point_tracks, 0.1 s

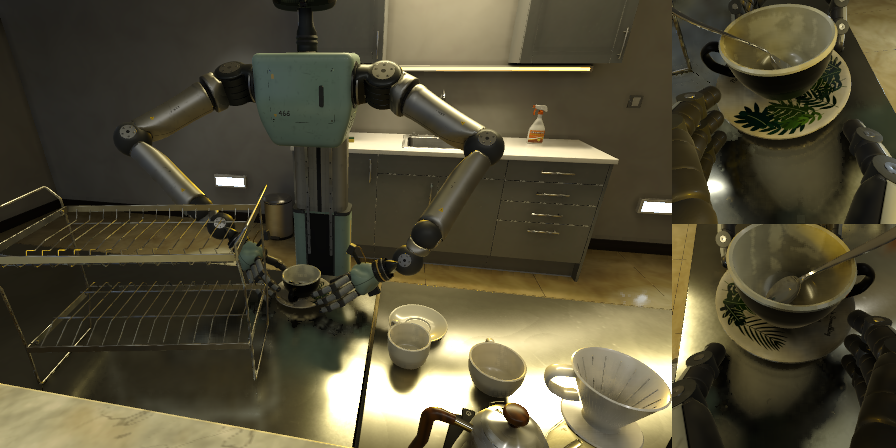R -154 164 1038, 73 68 -5, -29 24 -92, 111, tips 0 -65 145, 23 64 147, 0 64 147, -23 64 147. L -20 181 1001, -85 39 34, 27 -24 93, 111, tips 0 65 145, 23 -63 147, 0 -63 146, -23 -64 147. Camera 1477, 0 -91 -41
0: (249.1, 252.3, 1.045)
1: (289.5, 272.8, 1.099)
2: (269.3, 291.1, 0.978)
3: (0.000, -0.065, 0.145)
4: (0.023, 0.064, 0.147)
5: (0.000, 0.064, 0.147)
6: (-0.023, 0.064, 0.147)
10: (366.7, 274.8, 0.960)
11: (334.0, 280.7, 1.062)
12: (320.1, 300.6, 0.940)
13: (0.000, 0.065, 0.145)
14: (0.023, -0.063, 0.147)
15: (0.000, -0.063, 0.146)
16: (-0.023, -0.064, 0.147)

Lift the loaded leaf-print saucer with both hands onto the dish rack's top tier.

0: (251.2, 252.6, 1.043)
1: (291.6, 273.1, 1.097)
2: (271.5, 291.5, 0.975)
10: (364.1, 274.3, 0.962)
11: (331.7, 280.2, 1.064)
12: (317.5, 300.0, 0.942)
14: (0.023, -0.064, 0.147)
16: (-0.023, -0.064, 0.146)
